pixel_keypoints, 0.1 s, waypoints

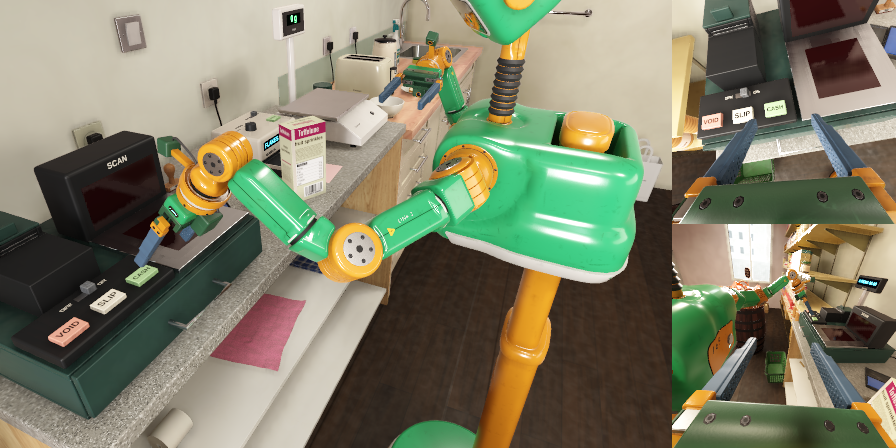R 144 -270 969, -49 62 -61, -87 -28 42, 80. L -270 34 704, -57 53 63, 48 -40 78, 80. Camera 590, 0 -85 -53

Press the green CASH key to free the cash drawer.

R585281500587320500544309500 L352465579336506556301553555
